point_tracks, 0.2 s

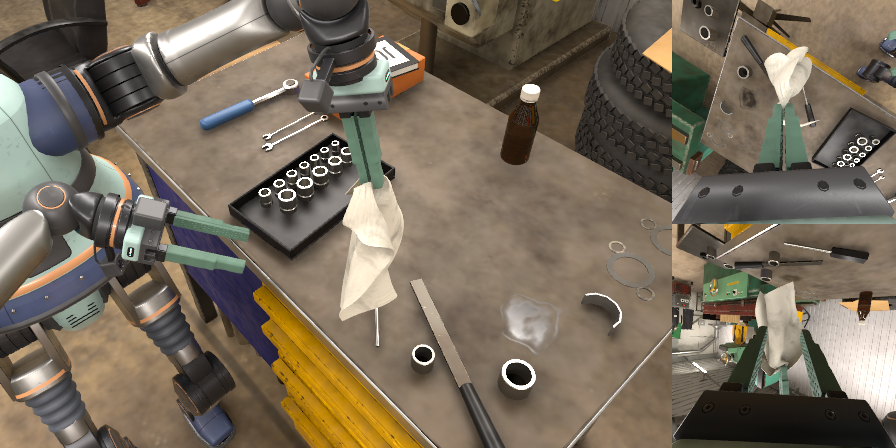R -130 33 743, 94 23 25, -1 -72 69, 44. L 42 -56 670, 22 76 61, -94 0 34, 3. Camera 1651, -4 -68 -73
0: (143.7, 227.7, 0.713)
1: (233.9, 266.9, 0.721)
2: (239.4, 230.4, 0.765)
10: (349.9, 84.5, 0.596)
11: (361.5, 176.3, 0.673)
12: (379.7, 175.8, 0.666)

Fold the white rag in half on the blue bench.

0: (143.8, 227.9, 0.713)
1: (234.0, 267.1, 0.721)
2: (239.5, 230.6, 0.765)
10: (349.9, 84.3, 0.596)
11: (362.6, 176.1, 0.673)
12: (378.7, 175.7, 0.666)
